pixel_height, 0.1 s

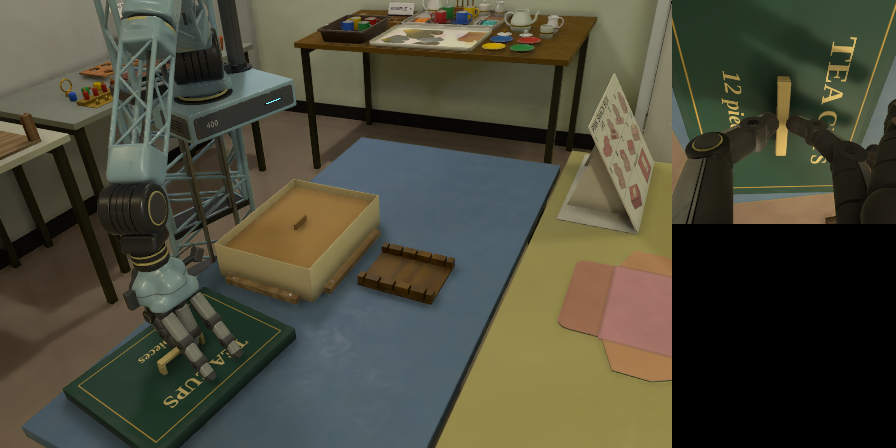R -340 704 772, 5 100 -3, 80 -6 -59, 7, tips 0 -18 174, 30 115 165, 0 12 176, -30 112 167. Base. Camera 767, -4 52 85, 100 8 0

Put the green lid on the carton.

R179341063500500500493t500519492i500495504m500471485r500497502 B500500500
